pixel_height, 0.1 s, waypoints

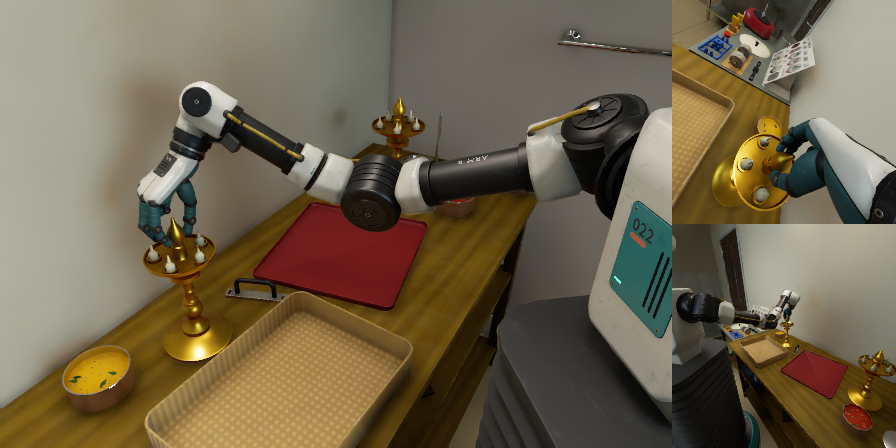R -285 479 728, 0 100 1, -73 1 -68, 25, tips 16 27 125, 24 68 125, 6 66 125, -10 40 66, -22 39 60. Base. Camera 728, -1 54 84, 100 2 0

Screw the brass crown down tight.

R174232250500494500482t501522493i499489497m500491496r500500497l501500497 B500500500
